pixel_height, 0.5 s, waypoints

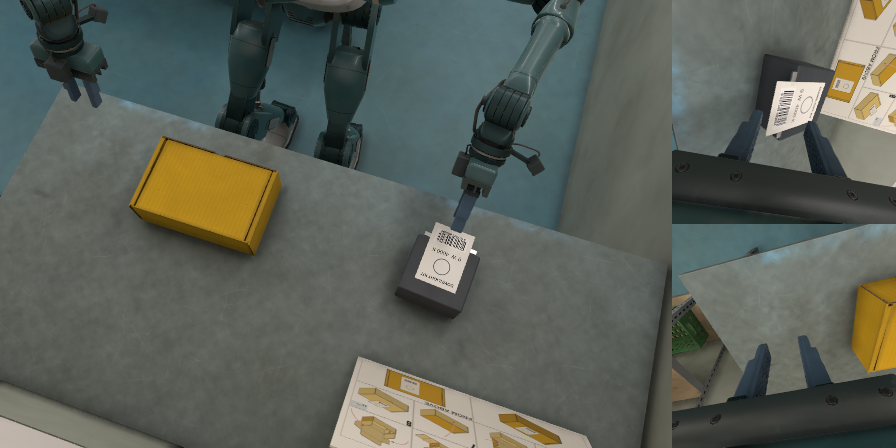R -468 942 573, -8 97 -23, 95 0 -31, 33. L 222 971 342, -27 71 -65, -27 -71 -65, 49. Base. Camera 1080, 0 95 32, 100 0 0

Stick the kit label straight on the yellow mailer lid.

L454229093500500500500 B500500500
